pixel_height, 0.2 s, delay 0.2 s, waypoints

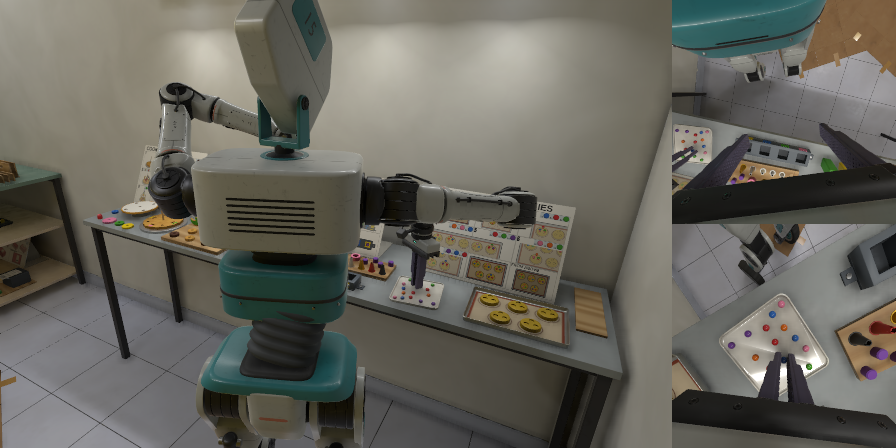R 265 662 1135, 0 100 1, -43 -1 90, 11. L -123 444 1077, 0 100 0, -99 0 10, 128. Base. Camera 688, 0 38 93, 100 -1 0

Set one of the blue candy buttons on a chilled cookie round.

R429275060500514500497 L291225244 B500500500
